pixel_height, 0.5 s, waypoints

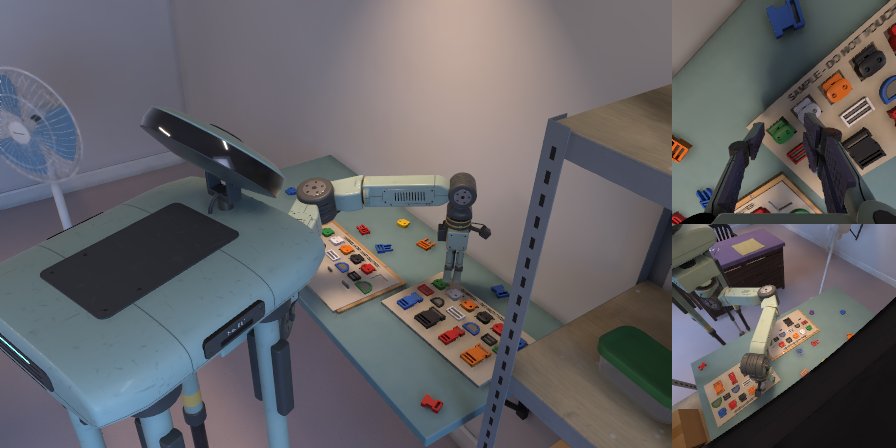R 312 975 1245, 0 100 -1, -11 -1 -99, 49. Base. Camera 1042, 0 55 83, 100 0 0

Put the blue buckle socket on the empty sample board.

R484275057501587499500 B500500500
